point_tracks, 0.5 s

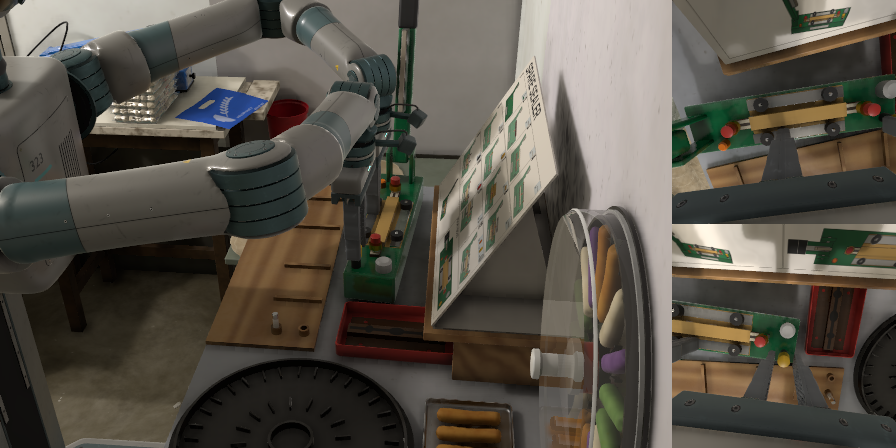R 34 38 1379, 3 85 53, -23 53 -82, 31. L 70 -33 1537, 3 85 53, -23 52 -82, 0. Base. Camera 870, -3 -85 -53
0: (353.4, 183.4, 1.315)
1: (358.0, 237.1, 1.400)
2: (351.7, 253.7, 1.358)
10: (371.6, 148.6, 1.474)
11: (371.1, 208.3, 1.529)
12: (373.2, 203.0, 1.546)
base: (0.000, 0.000, 0.000)

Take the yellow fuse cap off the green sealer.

0: (353.3, 182.7, 1.314)
1: (356.5, 239.9, 1.390)
2: (353.0, 249.3, 1.366)
10: (371.4, 154.6, 1.480)
11: (371.0, 213.8, 1.536)
12: (373.0, 208.4, 1.552)
